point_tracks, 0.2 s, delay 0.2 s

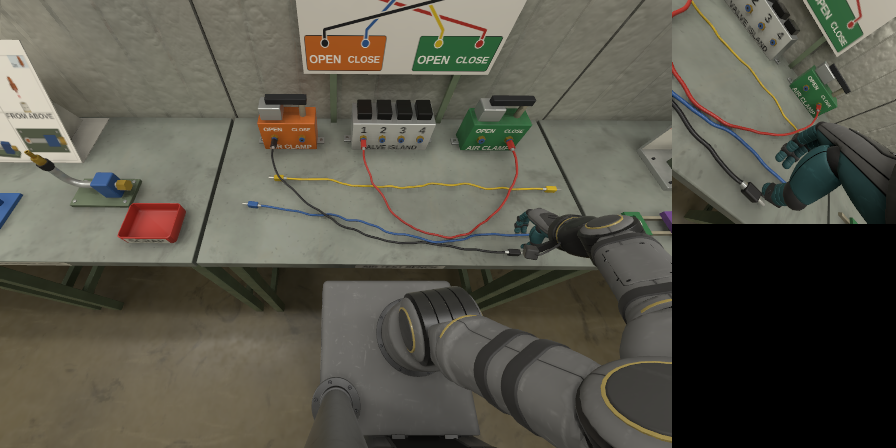R 413 30 590, 12 51 85, 11 -86 50, 28, tips 13 19 104, 17 60 105, 4 60 105. Base. Head 0 62. Camera 618, 0 -47 -88
0: (553.0, 205.9, 0.488)
1: (524.3, 246.3, 0.578)
2: (519.1, 226.8, 0.602)
3: (0.013, 0.019, 0.104)
4: (0.017, 0.060, 0.105)
5: (0.004, 0.060, 0.105)
base: (0.000, 0.000, 0.000)
head: (0.001, 1.083)

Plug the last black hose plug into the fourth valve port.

0: (547.9, 217.0, 0.502)
1: (523.5, 252.8, 0.594)
2: (517.8, 233.2, 0.617)
3: (0.013, 0.018, 0.104)
head: (0.000, 1.082)
